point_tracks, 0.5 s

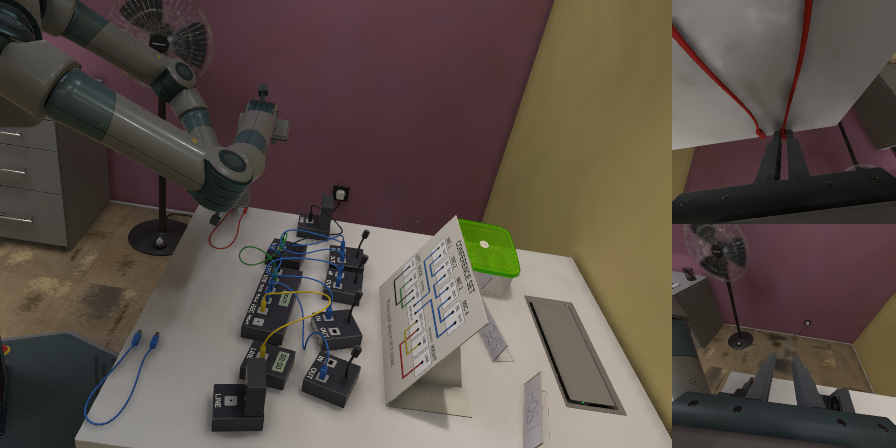R -198 -242 1637, -7 7 100, 99 15 6, 30. L -328 -63 1830, -5 13 99, -99 -16 -3, 10. Base. Camera 949, 15 -85 -51
0: (263.3, 128.3, 1.517)
1: (256.8, 136.7, 1.635)
2: (274.2, 139.4, 1.638)
10: (227.1, 196.6, 1.712)
11: (227.3, 202.6, 1.830)
12: (236.7, 204.1, 1.831)
base: (0.000, 0.000, 0.000)

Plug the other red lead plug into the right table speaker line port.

0: (250.7, 165.2, 1.567)
1: (249.1, 171.1, 1.687)
2: (265.7, 174.4, 1.685)
10: (213.2, 164.0, 1.704)
11: (229.2, 176.4, 1.819)
12: (234.1, 178.6, 1.811)
